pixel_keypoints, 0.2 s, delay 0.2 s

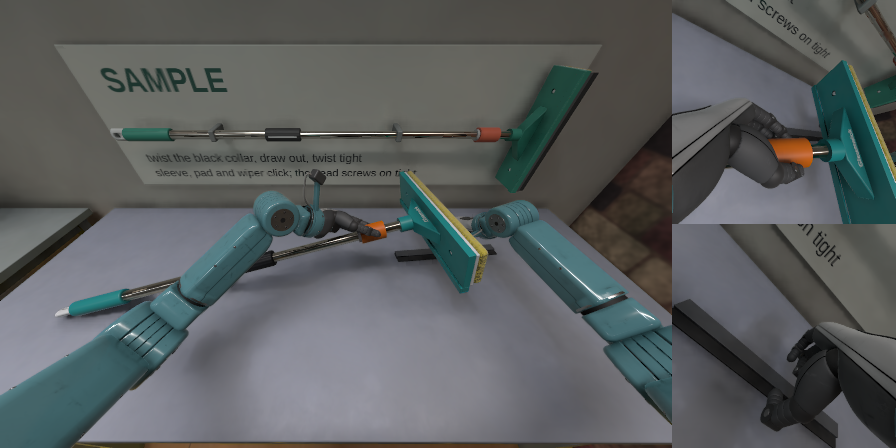R 340 69 673, 0 75 66, -9 -66 75, 29, tips 16 17 107, 16 78 108, 6 43 75. L 83 17 508, 95 31 3, 0 9 -100, 31, tips 15 -23 124, 21 -70 126, 3 -68 125. Base. Head 0 41. Camera 532, 0 -75 -66

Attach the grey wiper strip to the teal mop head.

R622498534612553526604532534t500500500i500500501m500500500 L485485497536511513534508484t506465487i499526490m501512495
